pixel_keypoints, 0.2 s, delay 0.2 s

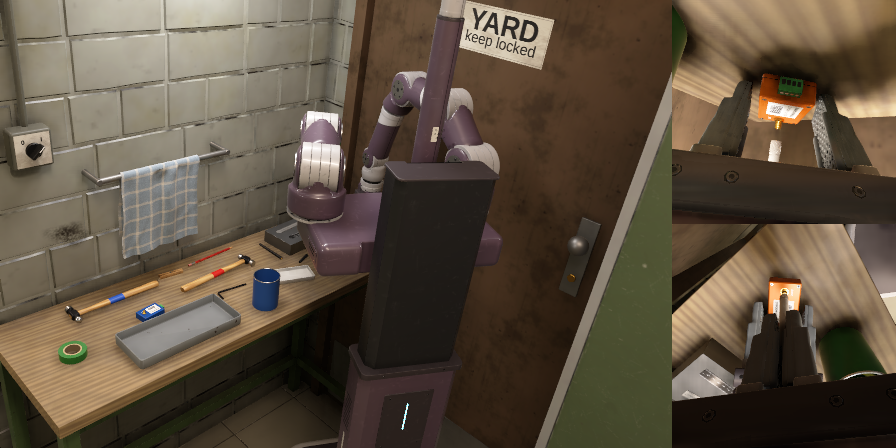R 94 -3 1947, -11 87 47, 31 48 -82, 7. L 49 80 1988, 56 72 42, -7 -46 88, 53. Base. Camera 1011, 11 -88 -47

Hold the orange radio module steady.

R534447500528496499530500503 L494497500514532491514540509 B500500500
